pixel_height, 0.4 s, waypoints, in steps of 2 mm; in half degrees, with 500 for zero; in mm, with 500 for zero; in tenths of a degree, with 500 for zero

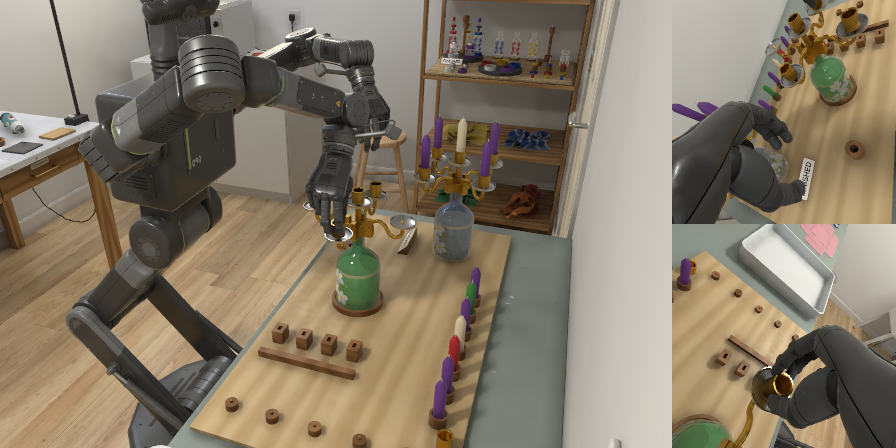R -5 544 1000, 2 100 6, -34 6 -94, 19, tips 14 28 124, 25 61 126, 6 63 125, -10 42 56, -22 42 51. L 66 514 1370, 0 100 0, -32 0 95, 45, tips 15 -16 124, 24 -76 125, 6 -77 125, -10 -40 66, -22 -39 59. Base. Camera 1571, -1 48 88, 100 2 0

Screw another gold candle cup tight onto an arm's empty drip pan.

R337224513501552502485t502518494i497489496m500490496r500501499l501499501 L365142528500500500499t500500500i500500500m500500500r500500499l501500500 B500500500
